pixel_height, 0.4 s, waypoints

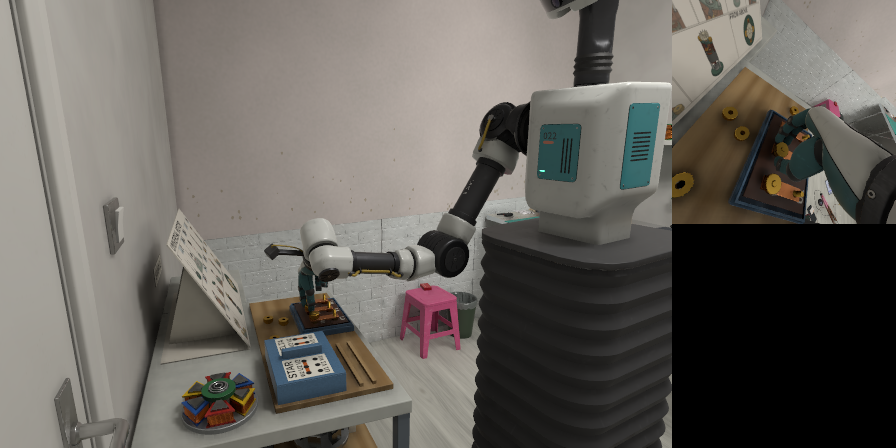R -80 432 983, 0 100 0, -20 0 98, 21, tips 11 29 124, 25 62 124, 7 67 125, -10 42 56, -22 41 51. Base. Camera 493, -1 23 97, 100 3 0

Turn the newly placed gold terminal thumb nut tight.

R304297077500498500515t503492501i499510501m499505500r500499506l500498505 B500500500
